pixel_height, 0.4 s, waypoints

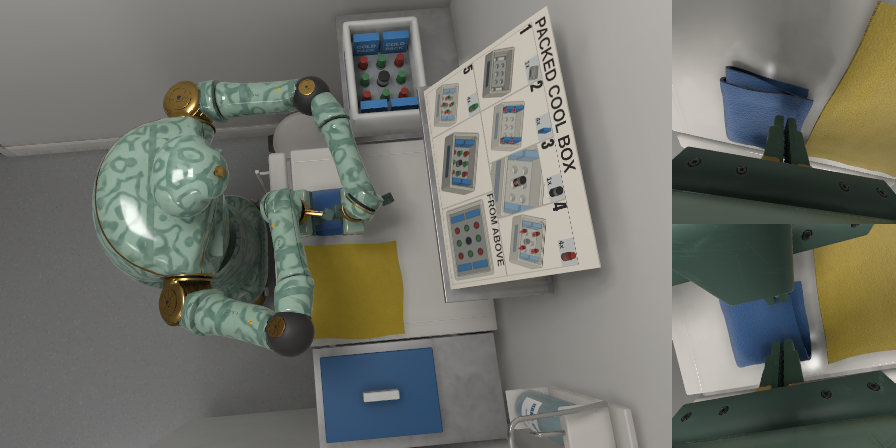R -51 1215 268, 35 94 7, 9 4 -99, 3. L 21 1215 270, -18 98 3, 8 5 -100, 4. Base. Camera 1277, 0 98 21, 100 0 0

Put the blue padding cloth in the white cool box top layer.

R316218080504500501504 L343217081503500500503
